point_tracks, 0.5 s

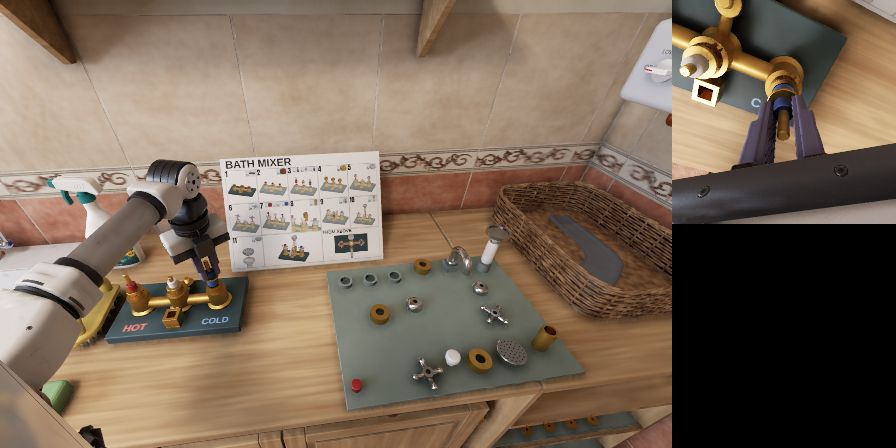R -274 102 637, 0 79 61, 74 -41 53, 17. Base. Head 28 37. Camera 1472, 0 -80 -61
0: (192.0, 226.7, 0.563)
1: (200.0, 274.6, 0.627)
2: (216.5, 266.2, 0.646)
base: (0.000, 0.000, 0.000)
head: (0.487, 0.651)

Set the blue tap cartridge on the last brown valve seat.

0: (194.0, 232.2, 0.572)
1: (205.5, 276.9, 0.639)
2: (214.3, 272.3, 0.650)
